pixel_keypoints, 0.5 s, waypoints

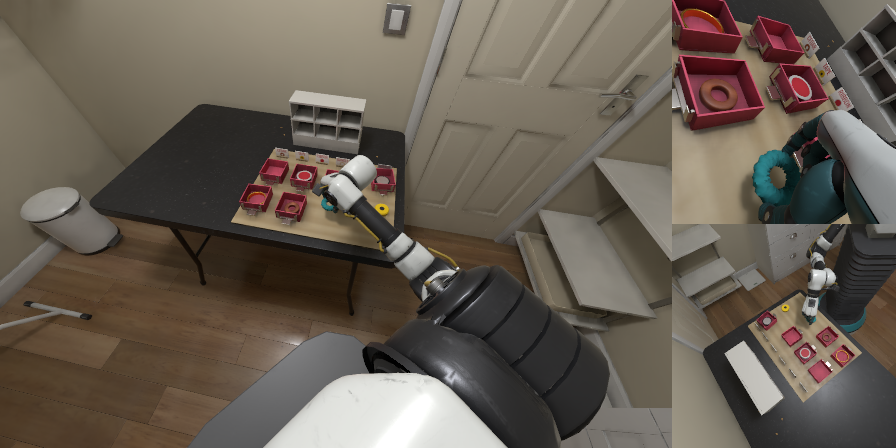R -19 -71 783, -5 61 79, -50 -70 51, 35, tips 15 12 124, 15 81 125, 6 45 63, -10 42 56, -22 42 51. Base. Head -40 49. Camera 1387, 5 -61 -79

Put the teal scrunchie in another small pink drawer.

R500383601501432596495422583t500512499i501488499m500500500r500500501l500500500 B500500500
